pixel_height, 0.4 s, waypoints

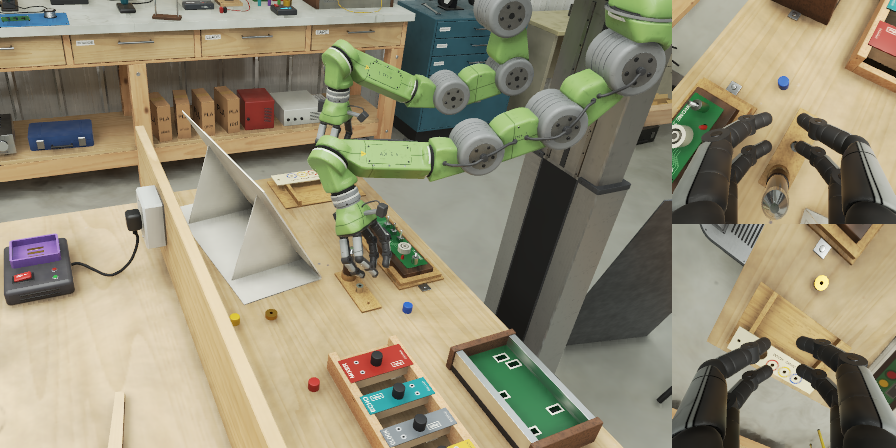R 50 713 1454, 0 100 -1, -49 -1 -87, 27, tips 18 -22 146, 18 22 147, -18 22 147, -18 -22 147. L 142 767 1022, 43 85 -30, -59 2 -81, 26, tips 18 21 146, 18 -21 147, -18 -22 147, -18 22 147. Base. Camera 837, 4 54 84, 100 -8 0

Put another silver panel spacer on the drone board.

R332151125500500500501t500500500i500500500m500499500r500500500 L363272064501556503501t500500501m500500500r500501500 B500500500
